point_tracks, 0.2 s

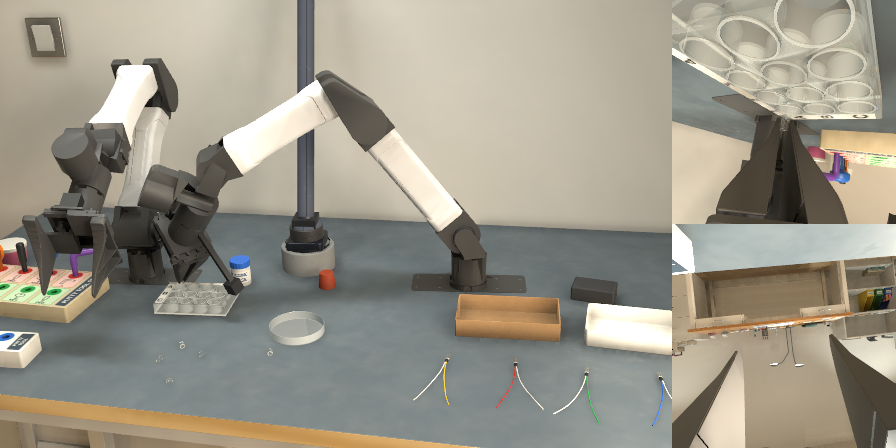R -404 98 1288, -8 80 -60, 100 4 -8, 75. L -272 94 1500, -41 50 77, -76 29 -59, 7. Camera 669, -5 -93 -37
0: (89.0, 224.6, 1.360)
1: (38.8, 286.1, 1.292)
2: (99.6, 289.0, 1.285)
10: (200.7, 243.9, 1.408)
11: (174.4, 278.7, 1.492)
12: (187.8, 273.7, 1.508)

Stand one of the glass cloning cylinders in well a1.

10: (199.8, 244.6, 1.409)
11: (173.2, 279.2, 1.492)
12: (186.1, 274.4, 1.508)
